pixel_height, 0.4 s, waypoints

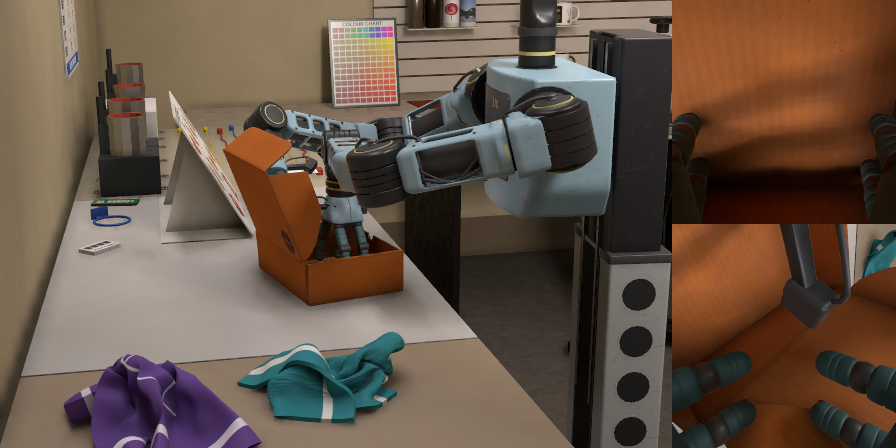R -122 466 1767, 10 69 -72, 3 -72 -69, 37, tips 19 -27 111, 19 26 111, -19 25 109, -19 -26 111. L 3 560 1798, 0 100 -1, -39 0 92, 112, tips 19 67 131, 19 -66 131, -19 -66 132, -19 68 131. Base. Camera 575, 0 26 97, 100 2 0

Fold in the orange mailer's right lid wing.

R289213110499487499501t500500500i500500500m500503503r500500500 L342267004500501500490t498495501i500504501m500505501r500496502 B500500500
